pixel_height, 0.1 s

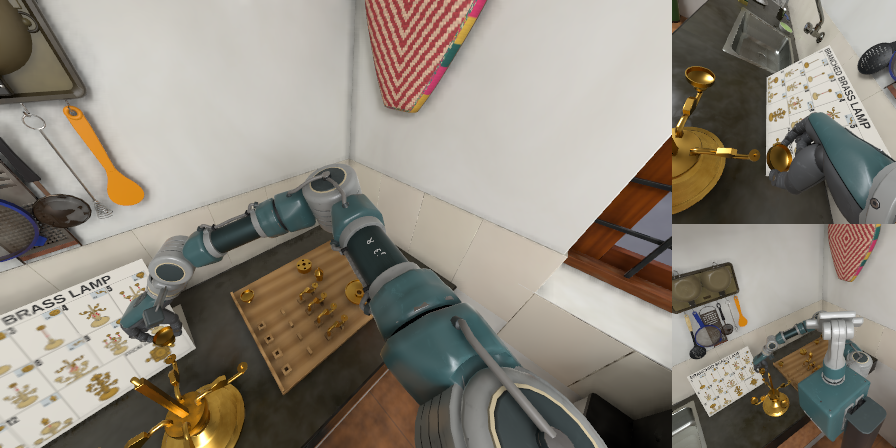R -392 510 244, 2 100 -4, -96 1 -26, 25, tips 15 18 124, 14 70 125, 6 45 63, -10 42 56, -22 42 51. Base. Head -40 38. Camera 701, 0 62 79, 100 0 0

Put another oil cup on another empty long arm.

R156344196499500500485t501519496i503482495m500500500r500499501l501499501 B500500500
